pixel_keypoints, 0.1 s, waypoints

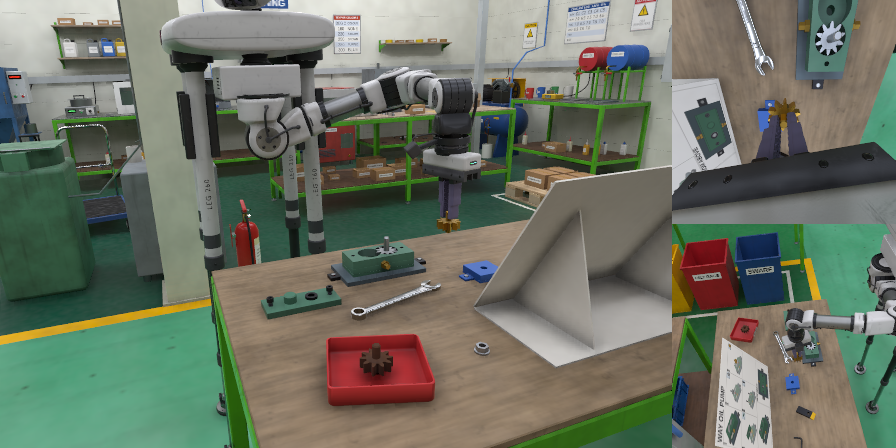R 228 -25 933, 4 95 31, -54 -24 81, 11. Base. Camera 414, -3 -95 -31

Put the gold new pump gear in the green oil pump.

R555394517557483521552479513 B500500500
